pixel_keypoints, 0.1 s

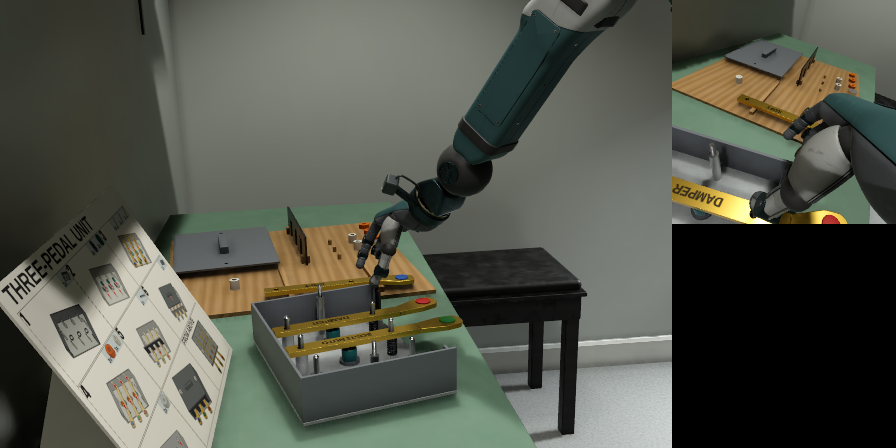R 50 72 1166, -43 89 15, -21 -26 94, 48, tips 16 4 123, 15 91 124, 6 43 74. Base. Camera 1261, -4 -96 -27

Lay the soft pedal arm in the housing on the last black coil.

R567466547535568556530554542t500511486i500487483m500500500 B500500500
